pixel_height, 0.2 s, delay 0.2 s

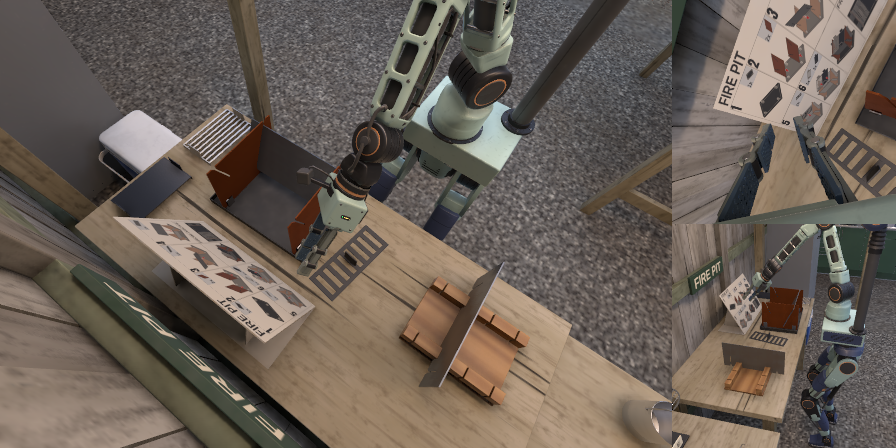R -26 647 233, -43 78 -45, -14 44 89, 33. Base. Camera 906, 5 90 44, 100 -6 0

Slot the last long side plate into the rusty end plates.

R322270261504492503500
